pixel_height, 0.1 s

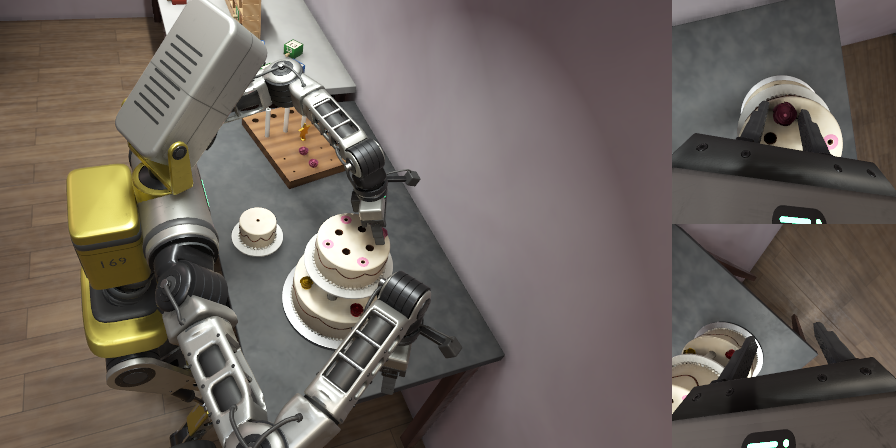R 213 793 385, 14 99 -3, -26 1 -97, 80. L 213 804 703, 34 94 -4, -13 0 -99, 42. Base. Camera 1062, 11 74 66, 99 -14 0

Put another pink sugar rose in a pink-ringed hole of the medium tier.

R391364269 L380229265500500500500 B500500500
